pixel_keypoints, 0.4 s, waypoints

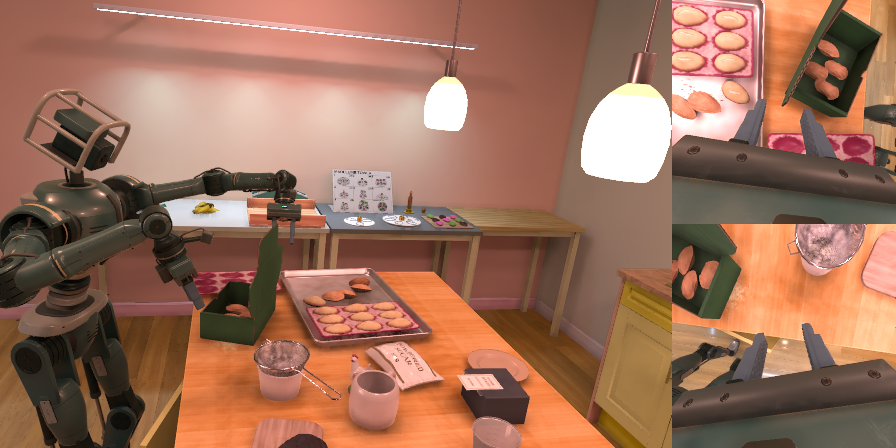R -325 173 1162, 28 85 44, 52 25 -81, 45. L -172 53 1638, 0 96 -29, -99 -5 -14, 45. Base. Camera 730, 8 -96 -28

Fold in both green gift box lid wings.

R378538537386585547405596564 L448471499 B500500500
